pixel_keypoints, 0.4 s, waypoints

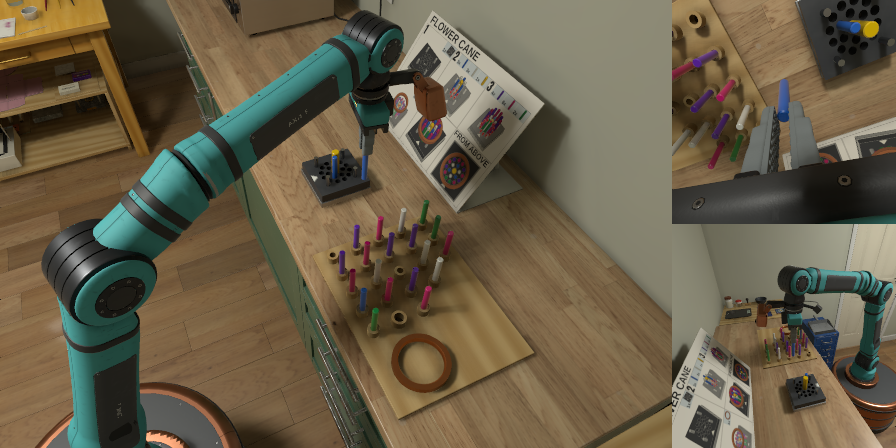R 60 -157 981, 0 64 77, -24 -74 62, 11. Camera 861, 0 -64 -77

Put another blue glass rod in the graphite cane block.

R508264583508342579506333572
